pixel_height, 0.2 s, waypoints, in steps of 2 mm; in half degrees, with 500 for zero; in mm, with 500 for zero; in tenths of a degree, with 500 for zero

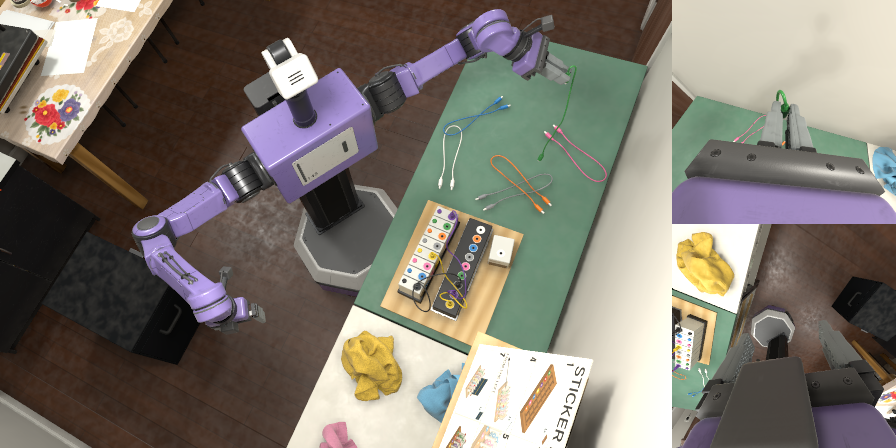R -453 1281 264, 0 100 0, -98 0 -17, 94. L 353 1130 790, 80 54 -27, -32 0 -95, 12. Base. Camera 2490, -15 92 36, 99 17 0

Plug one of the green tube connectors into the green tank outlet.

R241320604 L562074680500500500489 B500500500
